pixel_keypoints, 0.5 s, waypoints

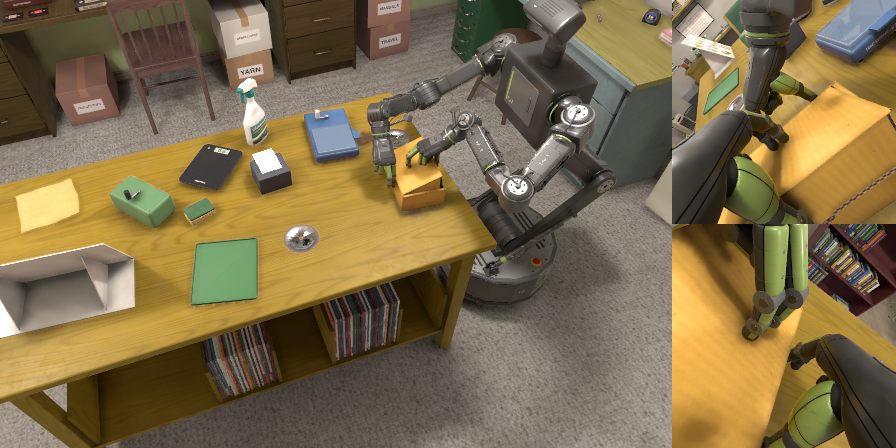R 183 -179 1864, 3 65 76, 17 74 -65, 95, tips 15 -9 124, 24 101 126, 7 101 126, -10 40 66, -21 39 60. L 301 -211 1823, -12 66 75, 99 0 15, 83, tips 14 4 125, 24 -93 125, 6 -93 125, -10 -40 61, -22 -40 55. Base. Camera 2125, -3 -65 -76

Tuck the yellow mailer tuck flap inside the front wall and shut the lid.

R552386500546410498554439502t500502501i500500500m500500500r500500499l500500499 L588370501604405497572412506t501509498i499487499m500486500r500500503l500500503 B500500500
